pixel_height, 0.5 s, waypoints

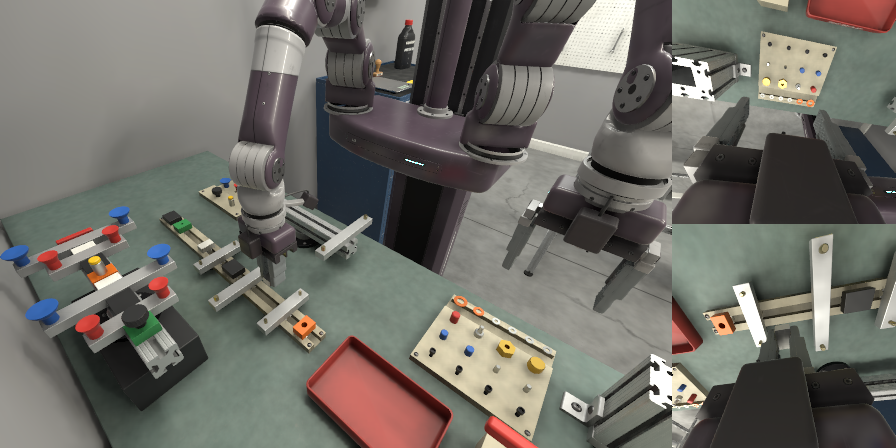R -108 429 398, 0 100 -1, -76 0 65, 19. L 286 283 267, 0 100 0, -75 1 66, 94. Base. Camera 501, 2 61 79, 100 -3 0

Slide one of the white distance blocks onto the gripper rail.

R326236126501500500482 L554276218500500500500 B500500500
